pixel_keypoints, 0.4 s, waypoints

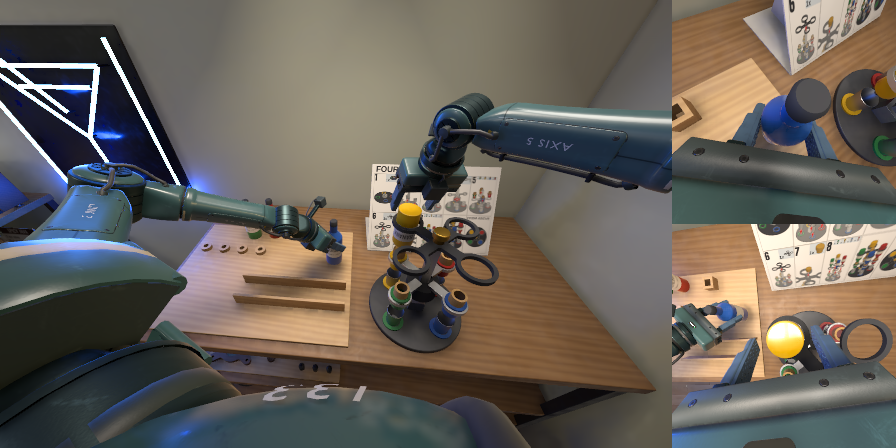R 170 -44 502, -5 49 87, 100 -2 7, 70. L -2 57 691, 57 31 76, 60 49 -64, 51. Base. Head 30 40. Camera 596, 0 -76 -64

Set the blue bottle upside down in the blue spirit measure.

R649410404570427374599472435 L475465379516494367501489378 B500500500 E500500
